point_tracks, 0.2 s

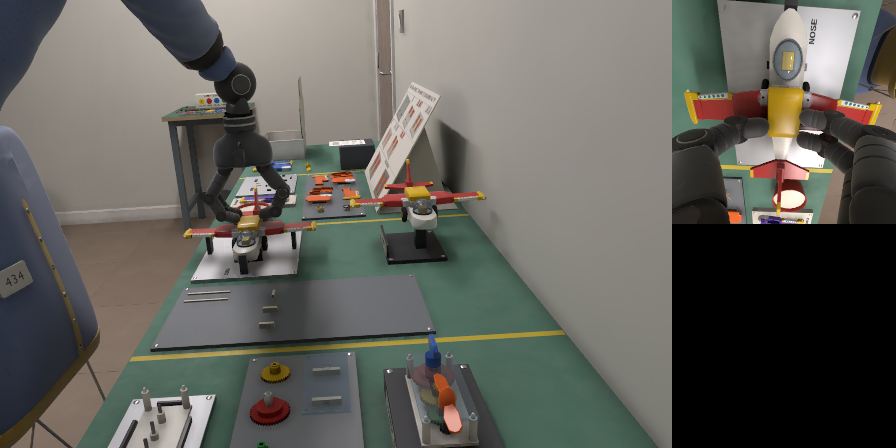R -170 -9 1121, 5 94 33, -100 6 0, 33, tips 0 -29 159, 15 27 160, -15 27 161. Base. Camera 398, -6 -95 -32
0: (242.6, 159.0, 1.082)
1: (262.6, 217.6, 1.121)
2: (235.7, 219.1, 1.121)
3: (0.000, -0.029, 0.159)
4: (0.015, 0.027, 0.160)
5: (-0.015, 0.027, 0.161)
base: (0.000, 0.000, 0.000)

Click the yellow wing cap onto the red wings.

0: (243.0, 161.6, 1.084)
1: (259.2, 220.2, 1.123)
2: (239.6, 221.3, 1.123)
3: (0.000, -0.012, 0.150)
4: (0.015, 0.013, 0.154)
5: (-0.015, 0.012, 0.154)
